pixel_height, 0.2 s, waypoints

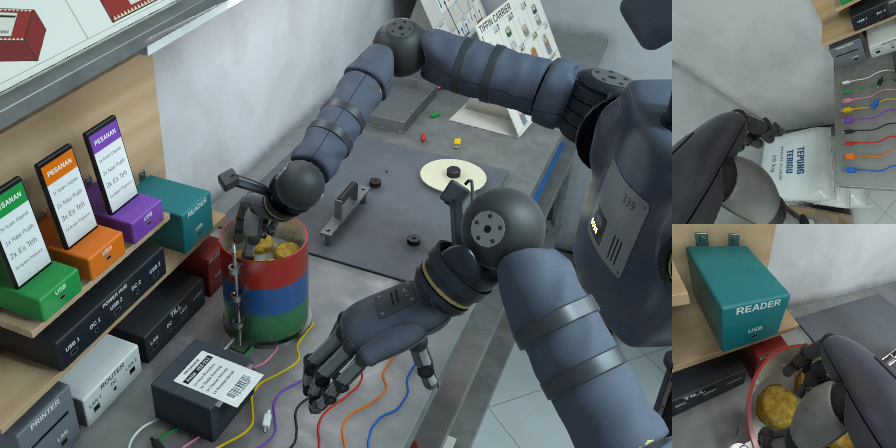R -145 808 1115, -34 94 -8, -23 0 97, 39, tips 15 9 124, 15 84 125, 6 43 74, -10 40 66, -22 39 59. L 49 598 597, 0 100 0, 100 0 9, 96, tips 15 12 123, 21 -106 124, 4 -106 125, -13 -107 122, -28 -104 102. Base. Camera 973, 1 56 83, 100 -2 0

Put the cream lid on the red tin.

R239230201500500500501t500501500i500499500m500500500r500500500l500500500 L372381375
